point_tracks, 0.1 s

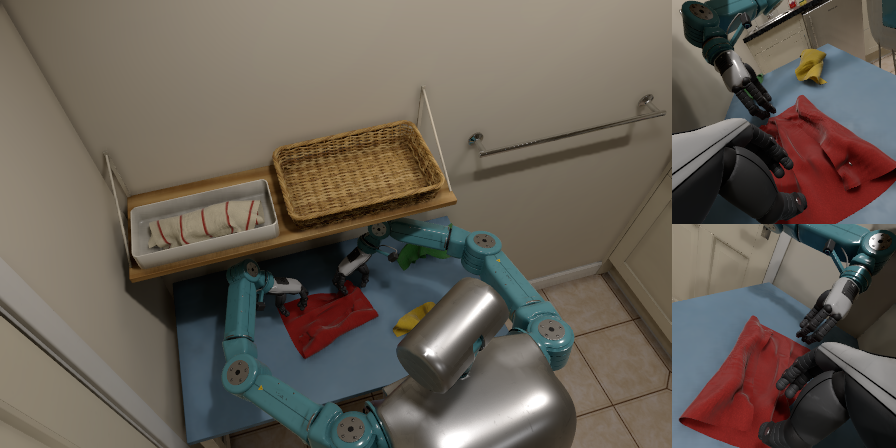R 54 188 1521, 12 76 64, -95 27 -15, 42, tips 15 19 124, 21 75 125, 4 76 125. L -123 249 1479, 12 77 62, -86 39 -32, 30, tips 15 -24 124, 21 -70 125, 4 -70 125. Base. Camera 1386, -3 -61 -79
0: (349.2, 257.0, 1.444)
1: (362.8, 282.7, 1.526)
2: (343.3, 288.6, 1.516)
3: (0.015, 0.019, 0.124)
4: (0.021, 0.075, 0.125)
5: (0.004, 0.076, 0.125)
10: (285.5, 279.2, 1.404)
11: (285.3, 311.9, 1.471)
12: (300.7, 304.3, 1.487)
13: (0.015, -0.024, 0.124)
14: (0.021, -0.070, 0.125)
15: (0.004, -0.070, 0.125)
base: (0.000, 0.000, 0.000)

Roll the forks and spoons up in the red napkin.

0: (348.0, 256.5, 1.439)
1: (360.7, 279.9, 1.528)
2: (340.7, 285.9, 1.518)
3: (0.015, 0.018, 0.124)
4: (0.021, 0.076, 0.125)
10: (285.0, 278.3, 1.401)
11: (282.7, 308.9, 1.476)
12: (300.2, 299.9, 1.493)
13: (0.015, -0.021, 0.124)
14: (0.021, -0.073, 0.125)
15: (0.004, -0.073, 0.125)
